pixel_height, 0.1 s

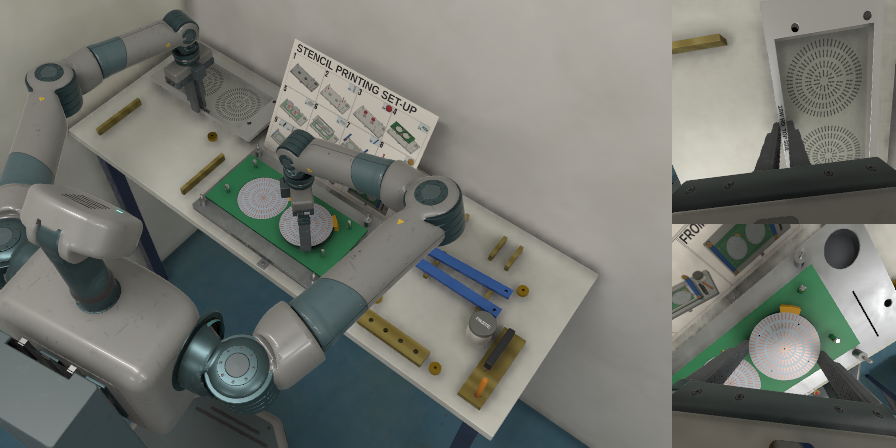R -75 1287 884, 0 100 0, 11 0 -99, 127. L -373 1302 1282, 0 100 0, 62 0 78, 13. Base. Camera 1339, 0 83 56, 100 0 0

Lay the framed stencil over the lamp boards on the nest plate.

R303222050500500500495 L198104036500500500495 B500500500
